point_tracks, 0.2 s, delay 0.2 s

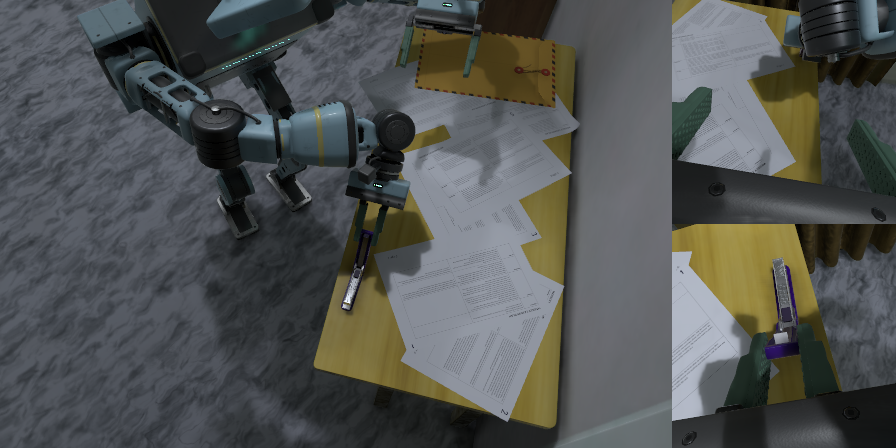R 58 24 1025, -21 94 27, -96 -25 13, 23. L 189 -303 1021, -22 98 3, -95 -22 21, 110. Camera 986, 0 -49 -87
0: (380.2, 175.4, 0.992)
1: (376.3, 238.6, 1.022)
2: (354.7, 232.9, 1.028)
10: (448.2, 2.2, 1.018)
11: (400.8, 59.1, 1.035)
12: (468.4, 69.7, 1.007)

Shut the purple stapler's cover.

0: (383.4, 158.7, 0.970)
1: (381.7, 216.5, 1.033)
2: (361.1, 211.2, 1.038)
